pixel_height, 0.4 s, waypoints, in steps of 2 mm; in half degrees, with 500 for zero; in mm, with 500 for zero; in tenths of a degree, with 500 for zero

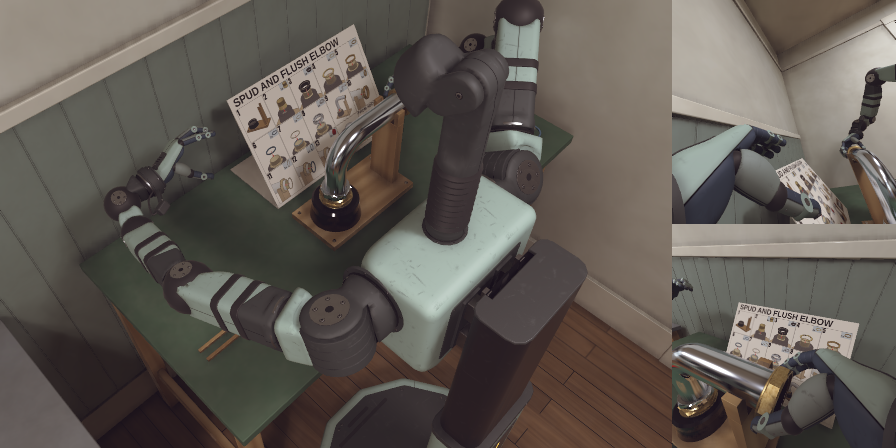R 149 988 1149, -47 71 -52, -73 1 69, 62, tips 14 2 105, 20 76 105, 5 77 105, -9 37 47. L -266 947 929, 84 39 39, -4 76 -65, 76, tips 13 5 104, 18 -84 106, 3 -83 105, -10 -83 102. Base. Camera 2013, 0 79 62, 100 0 0

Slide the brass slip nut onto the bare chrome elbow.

R398100512500500500486t500527498i499487500m500487498r500500500 L209154533500500500501t500500500i500501499m500500500r500501500 B500500500
